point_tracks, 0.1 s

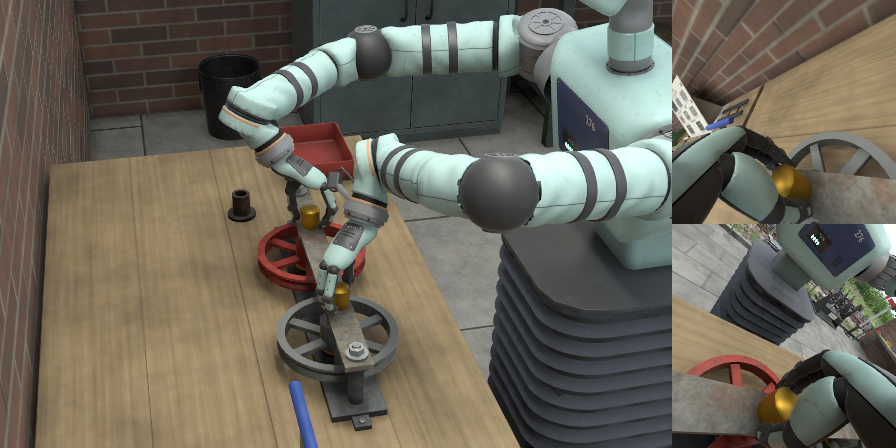R -42 -12 1622, 0 85 52, 94 18 -30, 35, tips 13 15 104, 18 63 106, 4 63 105. L 3 104 1439, -1 84 54, 50 -46 73, 35, tips 13 -15 105, 18 -63 105, 4 -64 105. Base. Camera 970, 0 -85 -53
0: (308.3, 149.9, 1.559)
1: (293.7, 212.5, 1.631)
2: (325.2, 218.6, 1.614)
3: (0.013, 0.015, 0.104)
4: (0.018, 0.063, 0.106)
5: (0.004, 0.063, 0.105)
10: (338.0, 225.1, 1.374)
11: (346.3, 285.2, 1.460)
12: (327.0, 304.9, 1.419)
13: (0.013, -0.015, 0.105)
14: (0.018, -0.063, 0.105)
15: (0.004, -0.064, 0.105)
base: (0.000, 0.000, 0.000)

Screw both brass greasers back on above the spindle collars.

0: (308.5, 150.0, 1.559)
1: (293.1, 212.4, 1.630)
2: (325.3, 218.1, 1.616)
10: (338.0, 224.5, 1.374)
11: (346.3, 284.7, 1.459)
12: (329.0, 305.0, 1.418)
14: (0.018, -0.063, 0.106)
